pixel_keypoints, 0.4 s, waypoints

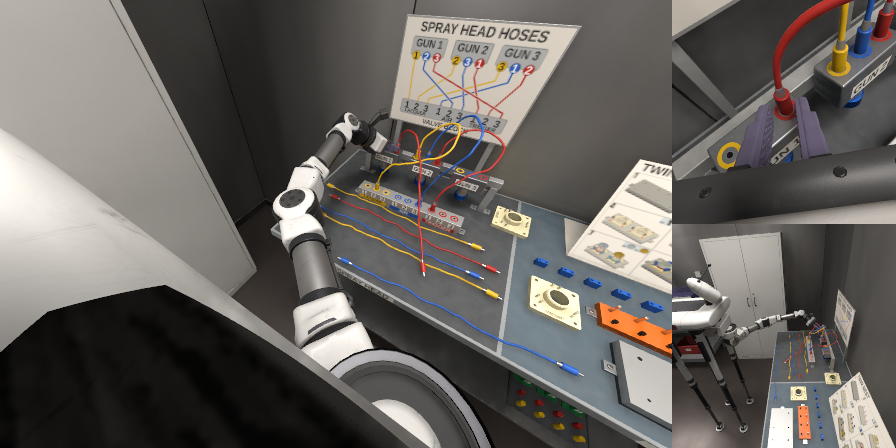R 207 -280 812, 79 5 61, 42 67 -61, 22. Base. Camera 593, 0 -67 -75

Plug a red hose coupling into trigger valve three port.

R497379447520392456526400453 B500500500
